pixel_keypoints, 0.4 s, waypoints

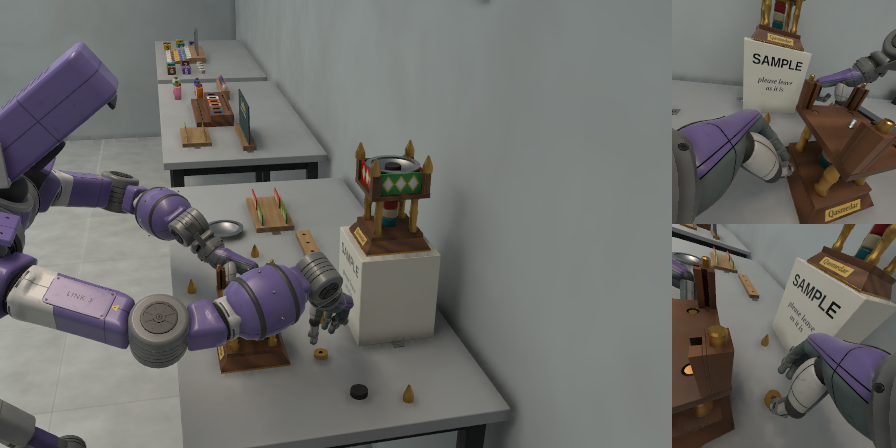R -29 219 1434, -20 85 49, 52 -33 79, 39, tips 15 20 124, 23 74 125, 6 74 125, -10 40 66. L -195 174 1529, 15 93 -34, -97 8 -23, 0, tips 15 -38 124, 16 -56 126, 6 -44 74, -10 -40 66. Base. Camera 833, 2 -92 -40

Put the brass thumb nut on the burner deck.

R495619512475699510492676513t500500500i500500500m500500500r500500499 L404541500405619500414618500t500500500i500500500m500500500r500500500 B500500500
